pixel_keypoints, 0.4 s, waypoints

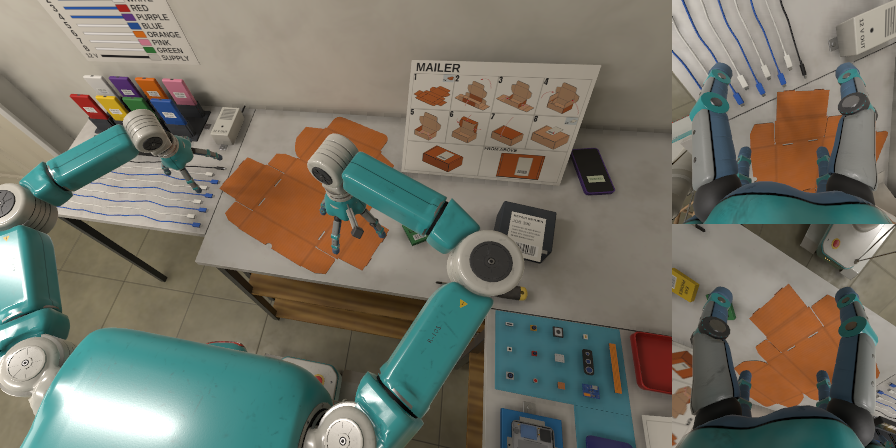R 34 -4 807, 18 48 86, -86 -34 37, 126, tips 0 -73 123, 72 0 123, 0 72 123, -72 0 123. L -385 -160 995, 10 18 98, -26 -95 20, 126, tips 0 73 123, 73 0 123, 0 -73 123, -73 0 123. Base. Camera 1653, -13 -47 -87

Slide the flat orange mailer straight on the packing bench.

R517463580547536553509477578m500500500 L359374559374365552383435553 B500500500
